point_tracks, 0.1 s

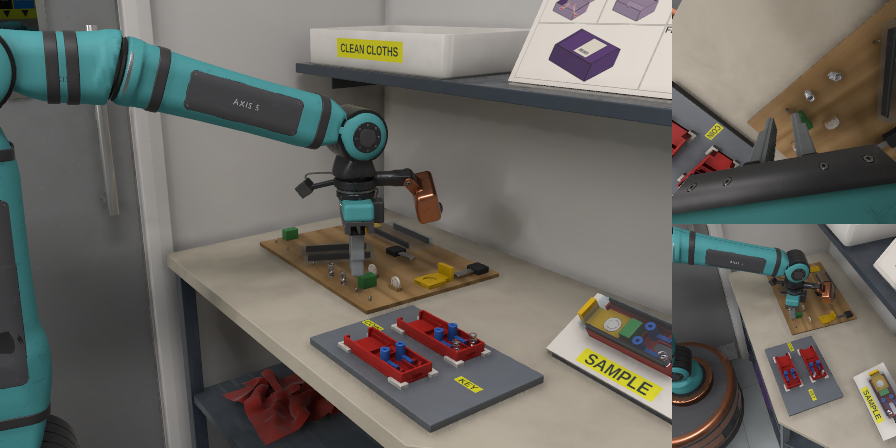R 35 69 1155, 2 95 30, -7 -30 95, 23. Camera 482, -2 -95 -31
0: (354.8, 195.3, 1.120)
1: (357.0, 268.8, 1.135)
2: (354.6, 259.8, 1.176)

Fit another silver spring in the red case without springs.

0: (342.5, 192.1, 1.155)
1: (344.5, 263.4, 1.171)
2: (342.5, 254.7, 1.212)
